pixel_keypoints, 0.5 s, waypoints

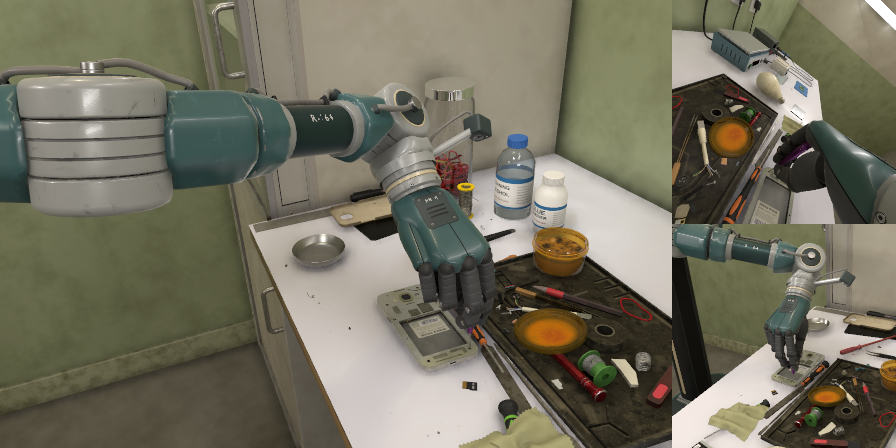R 141 95 611, 20 91 38, 31 31 -90, 0, tips 16 40 124, 24 54 125, 5 51 124, -10 42 58, -22 41 52. Camera 447, -8 -87 -49

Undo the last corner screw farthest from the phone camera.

R615489505623633506633645507t500507498i499495498m500499499r500500500l500500500
